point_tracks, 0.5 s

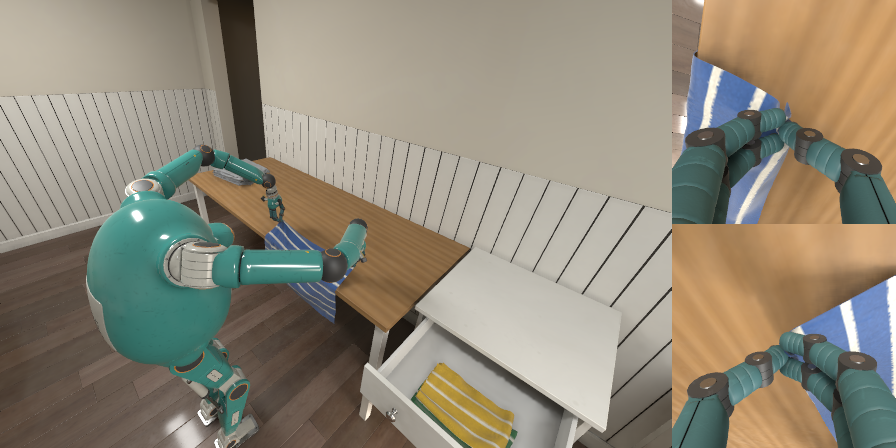R 79 167 1227, -1 65 76, -89 33 -30, 0, tips 0 -5 144, 12 5 146, -12 3 145. L -301 -30 1509, 12 76 64, 47 -61 64, 0, tips 0 5 143, 12 -7 145, -12 -7 145. Base. Camera 1666, 5 -85 -52
0: (354.9, 245.0, 1.135)
1: (355.0, 260.3, 1.230)
2: (351.0, 262.0, 1.224)
3: (0.000, -0.005, 0.144)
4: (0.012, 0.005, 0.146)
5: (-0.012, 0.003, 0.145)
10: (273.3, 199.3, 1.432)
11: (280.2, 216.3, 1.515)
12: (278.0, 218.5, 1.503)
13: (0.000, 0.005, 0.143)
14: (0.012, -0.007, 0.145)
15: (-0.012, -0.007, 0.145)
base: (0.000, 0.000, 0.000)

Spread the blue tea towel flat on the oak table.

0: (354.6, 245.2, 1.135)
1: (354.8, 260.5, 1.230)
2: (350.8, 262.2, 1.224)
3: (0.000, -0.002, 0.143)
4: (0.012, 0.002, 0.145)
5: (-0.012, 0.001, 0.144)
10: (273.1, 199.5, 1.433)
11: (280.0, 216.4, 1.517)
12: (277.8, 218.6, 1.504)
13: (0.000, -0.002, 0.140)
14: (0.012, 0.000, 0.142)
15: (-0.012, 0.000, 0.142)
